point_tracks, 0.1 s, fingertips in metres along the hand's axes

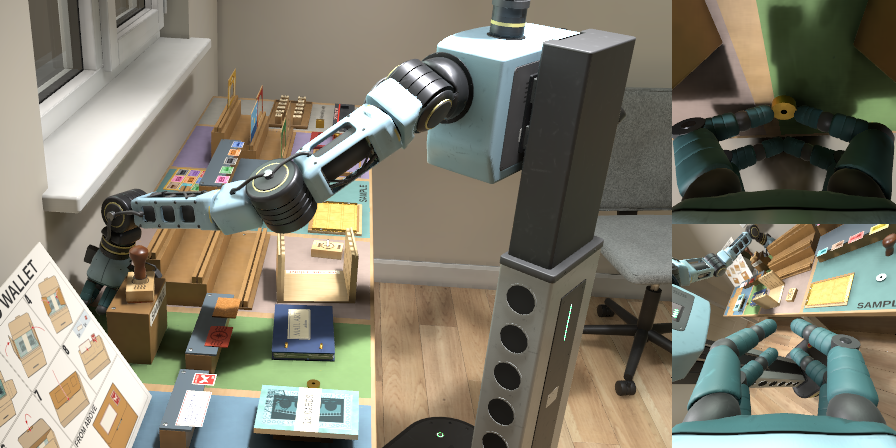R 283 -302 1887, -64 65 -40, -31 26 91, 14, tips 18 -15 131, 19 15 131, -19 15 131, -19 -15 131. L -442 159 1479, -36 83 43, -12 42 -90, 16, tips 19 16 107, 19 -16 107, -19 -6 107, -19 5 107. Base. Camera 795, 6 -90 -42
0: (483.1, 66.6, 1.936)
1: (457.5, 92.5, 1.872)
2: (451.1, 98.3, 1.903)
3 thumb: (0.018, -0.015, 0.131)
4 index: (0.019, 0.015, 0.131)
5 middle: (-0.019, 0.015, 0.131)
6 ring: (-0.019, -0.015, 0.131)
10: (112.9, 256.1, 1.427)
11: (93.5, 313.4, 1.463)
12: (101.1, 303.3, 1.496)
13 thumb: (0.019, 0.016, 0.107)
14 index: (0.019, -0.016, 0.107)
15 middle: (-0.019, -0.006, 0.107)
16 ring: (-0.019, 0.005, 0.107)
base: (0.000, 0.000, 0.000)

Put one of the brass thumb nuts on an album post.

0: (482.9, 66.6, 1.936)
1: (457.3, 92.5, 1.872)
2: (450.9, 98.3, 1.902)
3 thumb: (0.018, -0.016, 0.130)
10: (113.4, 252.9, 1.425)
11: (95.6, 308.3, 1.468)
12: (100.1, 302.3, 1.487)
13 thumb: (0.019, 0.014, 0.106)
14 index: (0.019, -0.012, 0.105)
15 middle: (-0.019, -0.003, 0.104)
16 ring: (-0.019, 0.001, 0.105)
